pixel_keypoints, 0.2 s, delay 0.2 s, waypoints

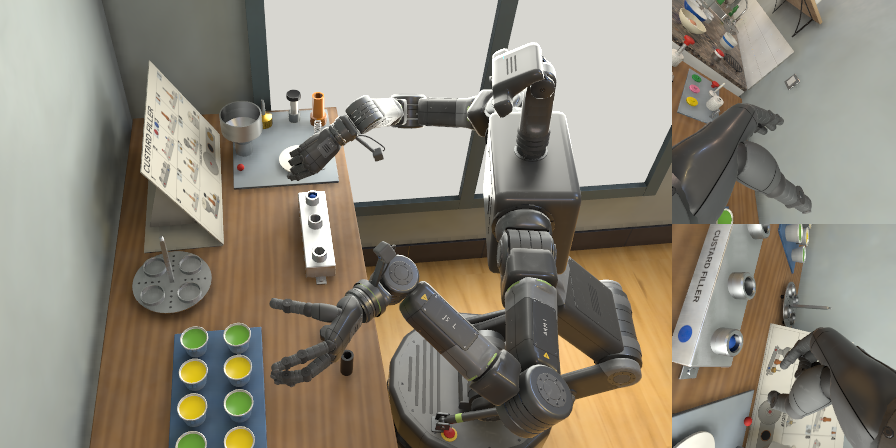R -99 -134 1731, -67 23 71, -43 66 -62, 20, tips 15 22 125, 15 71 125, 7 45 70, -10 40 63, -21 38 56. L -88 171 1070, -100 4 -9, -9 -75 65, 96, tips 15 12 123, 21 -106 124, 4 -106 125, -13 -107 122, -28 -104 102. Base. Camera 1302, 1 -68 -73

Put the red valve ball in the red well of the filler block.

R461388506442395512432405518t500500500i499500501m500500503r500500503l500500502 L519658500441618500443715500t500500500 B500500500
